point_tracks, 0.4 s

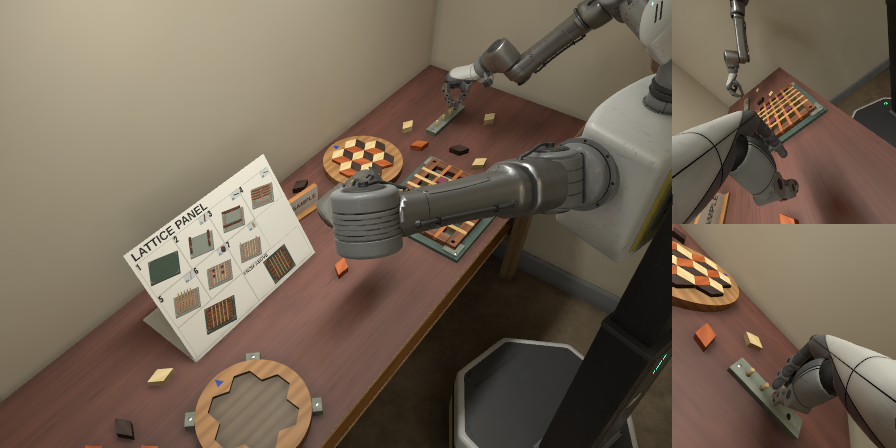R 380 -391 1877, 1 62 78, -88 -36 30, 0, tips 17 43 135, 26 57 136, 7 61 135, -11 45 62. L 96 44 1401, 5 67 74, -62 60 -50, 21, tips 14 -25 134, 17 -77 136, 7 -47 80, -11 -43 71. Base. Camera 1966, -2 -70 -71
0: (459.1, 70.3, 1.783)
1: (456.3, 102.2, 1.874)
2: (450.4, 100.3, 1.880)
3: (0.017, 0.043, 0.135)
4: (0.026, 0.057, 0.136)
5: (0.007, 0.061, 0.135)
6: (-0.011, 0.045, 0.062)
10: (375.1, 207.1, 1.311)
11: (370.0, 246.8, 1.390)
12: (380.0, 236.3, 1.411)
13: (0.014, -0.025, 0.134)
14: (0.017, -0.077, 0.136)
15: (0.007, -0.047, 0.080)
16: (-0.011, -0.043, 0.071)
base: (0.000, 0.000, 0.000)

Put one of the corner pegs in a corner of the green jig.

0: (453.5, 85.9, 1.725)
1: (450.5, 117.9, 1.816)
2: (443.9, 116.8, 1.819)
3: (0.017, 0.050, 0.132)
4: (0.025, 0.054, 0.134)
5: (0.007, 0.057, 0.134)
6: (-0.011, 0.045, 0.063)
